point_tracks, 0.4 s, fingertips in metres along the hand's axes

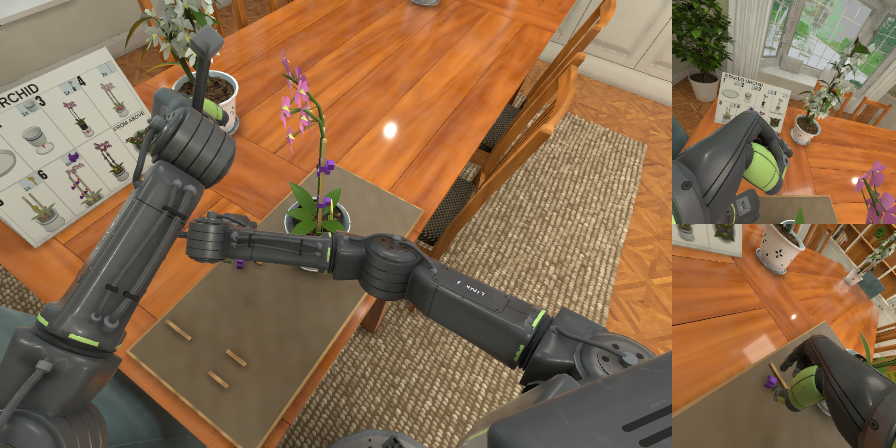R -224 58 836, -9 60 80, 11 -79 61, 13, tips 15 27 124, 15 67 125, 7 43 74, -10 40 66, -21 39 60. L -185 -172 580, 26 -26 93, 93 32 -17, 0, tips 21 -44 80, 18 -47 124, 6 -44 74, -10 -40 66, -22 -38 60. Base. Camera 1573, 7 -60 -80
0: (223.6, 215.7, 0.741)
1: (229.4, 256.2, 0.826)
2: (233.5, 243.4, 0.846)
3 thumb: (0.015, 0.027, 0.124)
4 index: (0.015, 0.067, 0.125)
5 middle: (0.007, 0.043, 0.074)
6 ring: (-0.010, 0.040, 0.066)
7 little: (-0.021, 0.039, 0.060)
10: (157.0, 107.2, 0.468)
11: (217.7, 110.3, 0.578)
12: (206.0, 106.8, 0.582)
13 thumb: (0.021, -0.044, 0.080)
14 index: (0.018, -0.047, 0.124)
15 middle: (0.006, -0.044, 0.074)
16 ring: (-0.010, -0.040, 0.066)
17 little: (-0.022, -0.038, 0.060)
base: (0.000, 0.000, 0.000)

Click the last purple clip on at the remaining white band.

0: (223.4, 214.2, 0.744)
1: (229.8, 254.5, 0.830)
2: (234.2, 241.8, 0.850)
3 thumb: (0.014, 0.027, 0.124)
5 middle: (0.006, 0.043, 0.073)
7 little: (-0.021, 0.039, 0.059)
10: (157.4, 106.8, 0.468)
11: (218.1, 110.2, 0.578)
12: (206.4, 106.6, 0.582)
13 thumb: (0.021, -0.045, 0.080)
14 index: (0.018, -0.047, 0.125)
17 little: (-0.022, -0.038, 0.061)
